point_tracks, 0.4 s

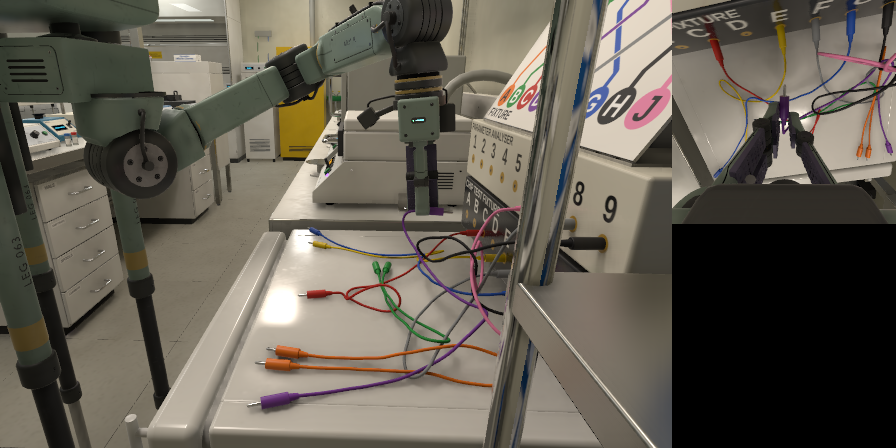R 127 -33 597, 10 95 31, -22 33 -92, 11. Base. Camera 309, 0 -94 -33
0: (418.5, 116.8, 0.560)
1: (421.7, 197.8, 0.611)
2: (421.3, 203.5, 0.583)
base: (0.000, 0.000, 0.000)

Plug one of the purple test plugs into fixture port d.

0: (450.3, 156.6, 0.609)
1: (450.4, 228.9, 0.658)
2: (453.3, 233.5, 0.638)
